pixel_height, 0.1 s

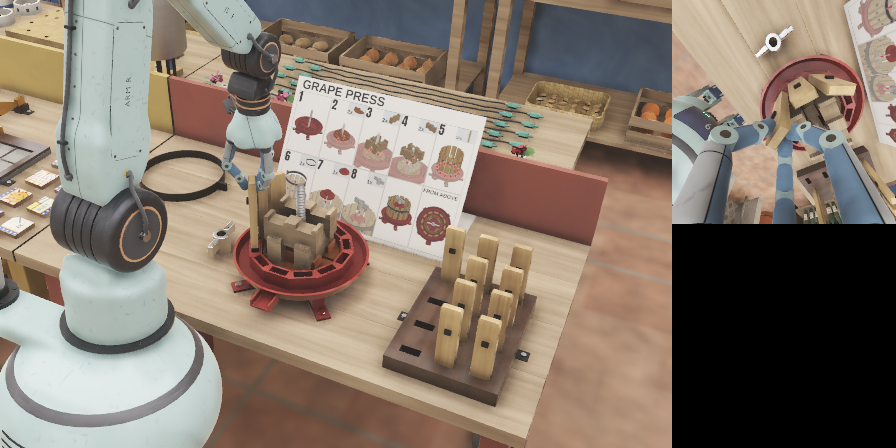R -132 728 1156, -1 100 1, 100 1 8, 7, tips 0 -19 146, 6 5 144, -6 5 144. Base. Camera 946, 1 58 82, 100 -2 0

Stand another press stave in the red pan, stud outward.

R255189201500500500501t500527484i495482492m507481491 B500500500
